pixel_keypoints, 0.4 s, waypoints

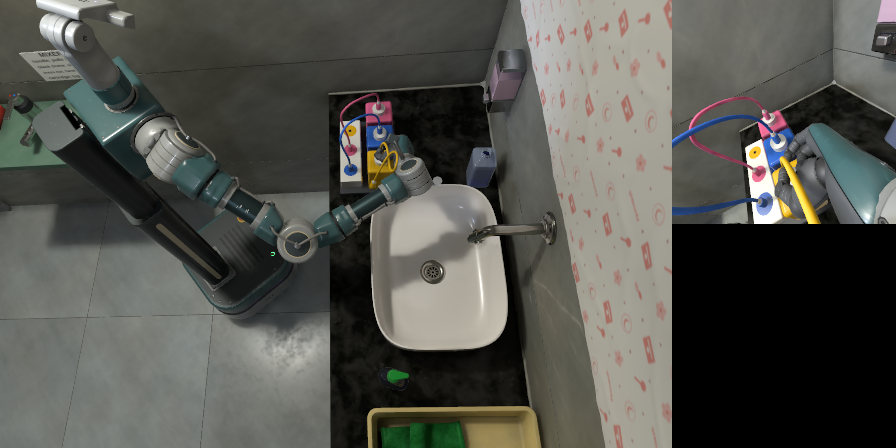R 120 -210 1340, -63 -8 77, 60 -68 42, 0, tips 16 37 106, 19 54 109, 7 45 63, -12 51 111, -21 42 51. Base. Camera 1348, -10 -38 -92

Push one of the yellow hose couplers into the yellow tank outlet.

R574385504539393503545383505t503513493i503487491m500500500r500500500l500500499 B500500500
